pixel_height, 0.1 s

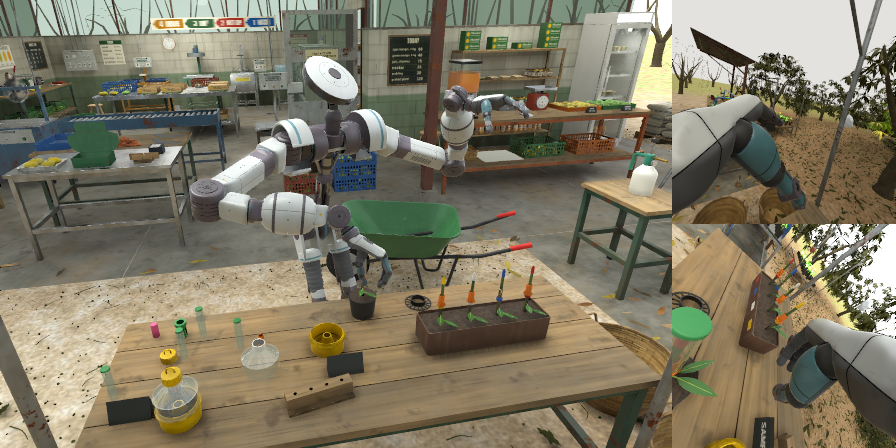R 109 791 1237, -2 96 -29, 98 -5 -21, 33, tips 21 31 153, 34 85 155, 9 85 154. L 646 327 1618, 26 55 -79, -90 44 1, 119, tips 21 14 152, 30 -130 154, 6 -130 154. Base. Camera 1041, -1 42 91, 100 2 0

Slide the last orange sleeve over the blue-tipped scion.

R357286227500503501500t500500500m500500500 L506120714500500500500t500500500i500500500m500500500 B500500500
